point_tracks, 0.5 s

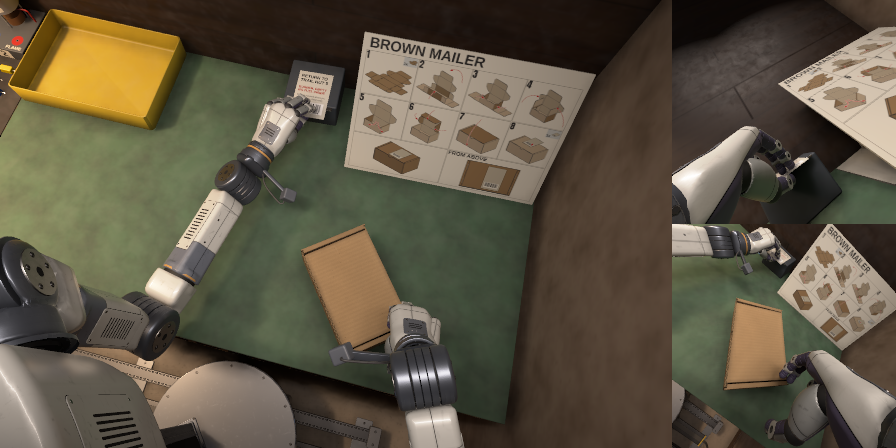R 97 201 806, -5 54 84, 17 -83 54, 60, tips 15 9 124, 24 84 125, 6 84 125, -10 40 66, -21 39 59. L -63 -242 1051, 45 -48 75, -31 71 64, 4, tips 15 -37 124, 24 -56 125, 6 -57 126, -10 -41 66, -21 -39 59. Base. Camera 1871, 1 -33 -94
0: (405.9, 316.9, 0.705)
1: (390.8, 367.7, 0.785)
2: (395.7, 321.7, 0.828)
3: (0.015, 0.009, 0.124)
4: (0.024, 0.084, 0.125)
5: (0.006, 0.084, 0.125)
6: (-0.010, 0.040, 0.066)
7: (-0.021, 0.039, 0.059)
10: (275.5, 129.8, 0.961)
11: (304.2, 115.7, 1.059)
12: (307.2, 106.2, 1.043)
13: (0.015, -0.037, 0.124)
14: (0.024, -0.056, 0.125)
15: (0.006, -0.057, 0.126)
16: (-0.010, -0.041, 0.066)
17: (-0.021, -0.039, 0.059)
base: (0.000, 0.000, 0.000)

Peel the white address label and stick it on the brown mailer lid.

0: (406.1, 316.6, 0.706)
1: (390.9, 367.5, 0.785)
2: (395.8, 321.4, 0.828)
10: (275.7, 129.3, 0.962)
11: (304.5, 114.7, 1.058)
12: (307.0, 106.8, 1.046)
13: (0.016, -0.047, 0.121)
14: (0.023, -0.051, 0.123)
15: (0.006, -0.048, 0.122)
16: (-0.010, -0.040, 0.060)
17: (-0.020, -0.040, 0.055)
